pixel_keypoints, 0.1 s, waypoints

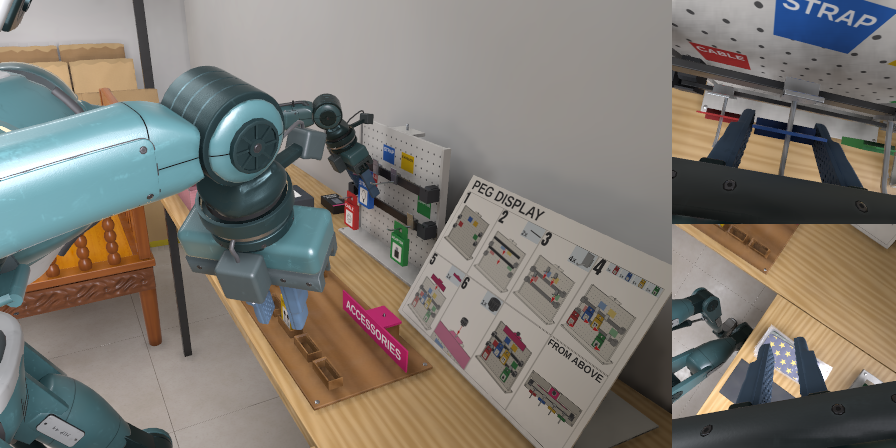R -50 79 494, 10 68 73, 96 12 -25, 22. L 70 -85 1251, 43 73 54, 45 34 -82, 58. Base. Camera 574, 0 -92 -39

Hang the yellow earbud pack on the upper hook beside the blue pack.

R416494502 L498366484529437485512424485 B500500500
